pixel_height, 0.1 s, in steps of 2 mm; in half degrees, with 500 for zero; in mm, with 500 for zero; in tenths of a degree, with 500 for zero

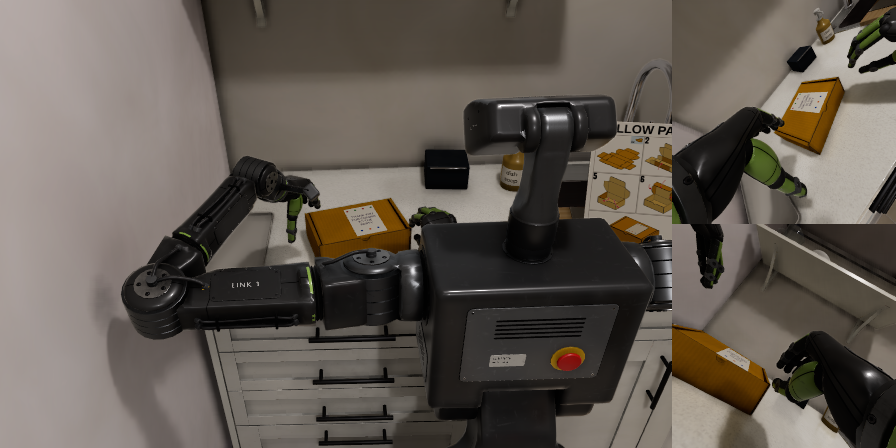R 153 722 1018, -29 53 80, -17 -85 50, 15, tips 15 32 125, 21 62 125, 4 62 125, -13 62 122, -27 64 109. L -96 662 989, 6 99 16, -42 17 -89, 96, tips 15 10 123, 21 -102 125, 4 -104 126, -13 -105 122, -27 -102 104. Base. Camera 1744, -2 56 82, 100 4 0

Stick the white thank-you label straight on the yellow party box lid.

R417229511500500500501t500501500i500501500m500500501 L302218541501500499499t500500500i500498499m500501500r500500500l500499499 B500500500
